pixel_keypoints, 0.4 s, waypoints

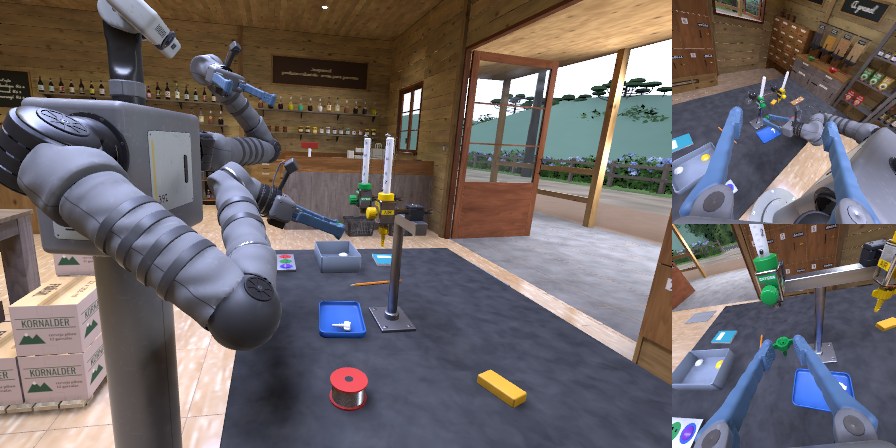R -4 9 826, 85 35 38, 30 26 -92, 30. L -225 -346 938, 67 50 -56, -65 2 -76, 124. Camera 400, 4 -97 -22

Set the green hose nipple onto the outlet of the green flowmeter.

R470469541514496511518501529 L393286500
